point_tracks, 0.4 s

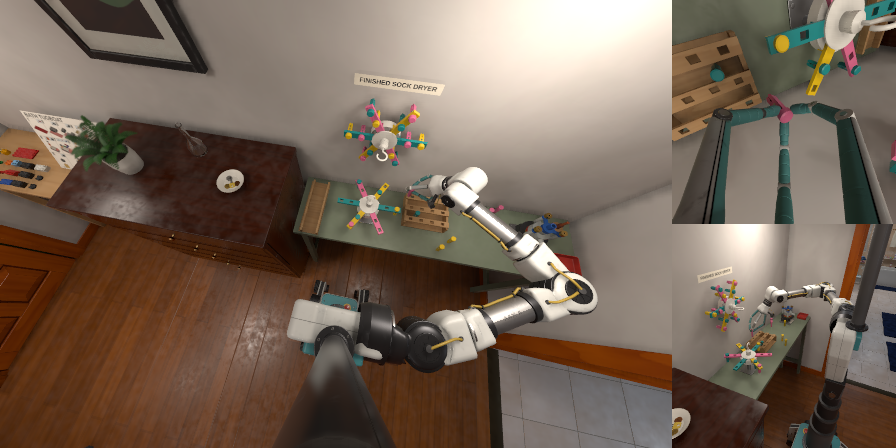R 335 -151 982, -29 -7 95, -48 -85 -21, 15, tips 0 -11 198, 13 9 199, -13 8 199. Base. Camera 1854, -1 -36 -93
0: (430.6, 186.2, 0.868)
1: (413.1, 192.1, 0.986)
2: (409.8, 184.9, 0.978)
3: (0.000, -0.011, 0.198)
4: (0.013, 0.009, 0.199)
5: (-0.013, 0.008, 0.199)
base: (0.000, 0.000, 0.000)

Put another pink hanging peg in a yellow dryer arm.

0: (408.6, 174.8, 0.892)
1: (390.8, 180.4, 1.005)
2: (388.3, 176.8, 0.998)
3: (0.000, 0.005, 0.192)
4: (-0.010, -0.004, 0.188)
5: (0.012, -0.005, 0.188)
